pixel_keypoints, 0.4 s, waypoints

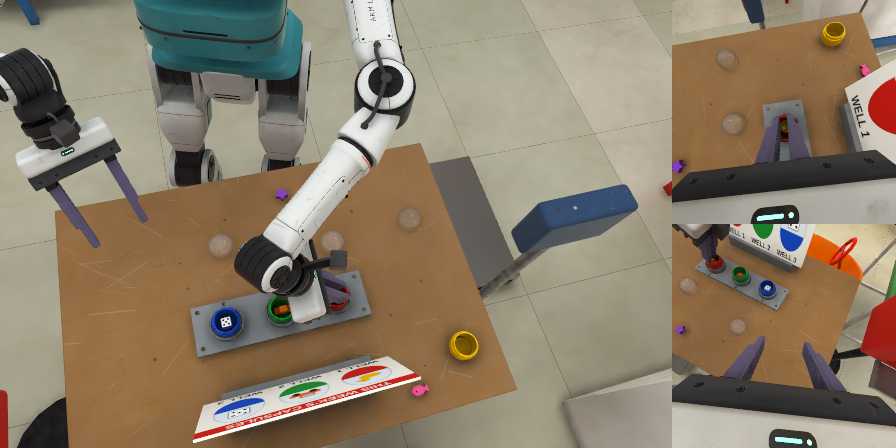R -357 3 829, 24 76 60, -81 50 -31, 71. L 6 121 911, 40 26 88, 26 89 -38, 13. Base. Camera 925, 9 -41 -91

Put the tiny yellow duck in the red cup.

R242410500 L472582493505616491498581496 B500500500
